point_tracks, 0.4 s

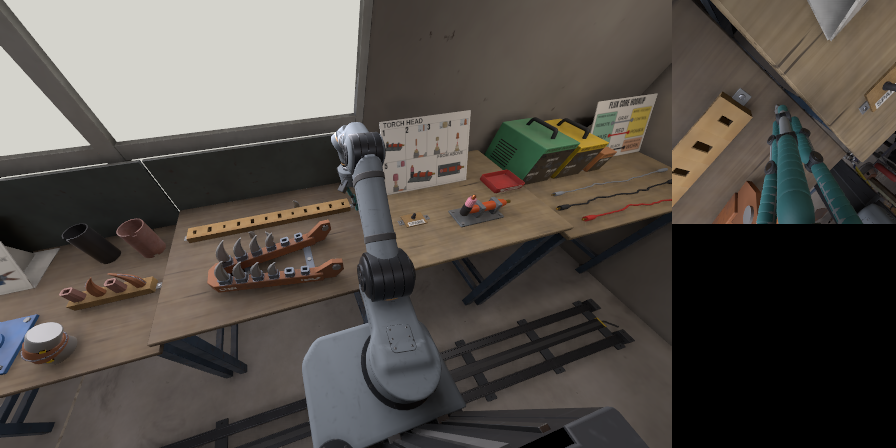R 105 -75 950, 26 69 68, 94 -34 0, 17. Base. Camera 729, 0 -65 -76
0: (354.1, 182.2, 0.869)
1: (355.6, 206.8, 0.950)
2: (363.9, 203.7, 0.950)
base: (0.000, 0.000, 0.000)

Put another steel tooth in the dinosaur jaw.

0: (354.2, 181.7, 0.867)
1: (357.6, 205.6, 0.948)
2: (362.0, 204.0, 0.948)
